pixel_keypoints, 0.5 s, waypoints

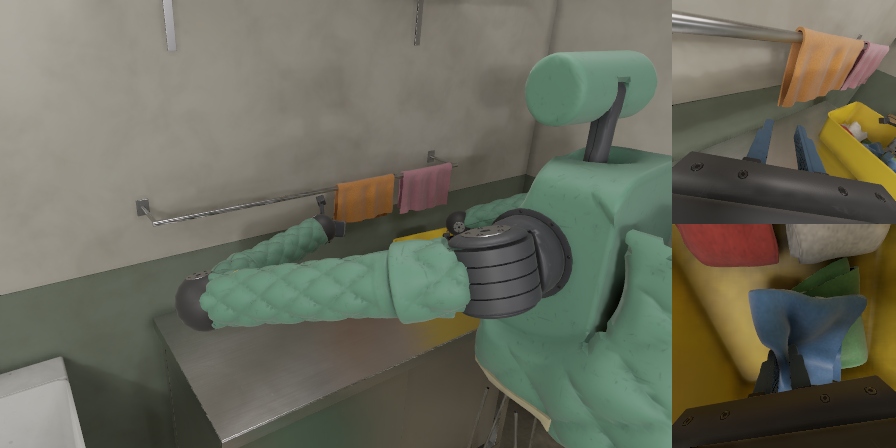R 428 195 1796, 3 95 32, 88 -17 45, 14. L -15 6 1624, 14 -5 99, 99 9 -13, 30. Base. Camera 948, 3 -92 -40

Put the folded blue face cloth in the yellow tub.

R612544497607592498613589496 L489504500
